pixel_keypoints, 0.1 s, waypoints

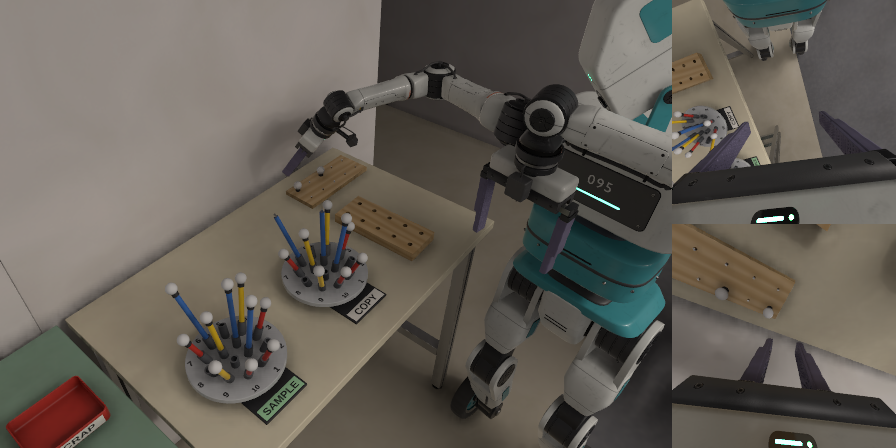R -125 -163 1504, -51 50 70, -38 60 -71, 42. L 307 34 928, 0 76 65, 66 49 -57, 128. Base. Camera 988, 0 -76 -65

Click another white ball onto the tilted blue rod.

R480387546465414543455431544 L689446500 B500500500
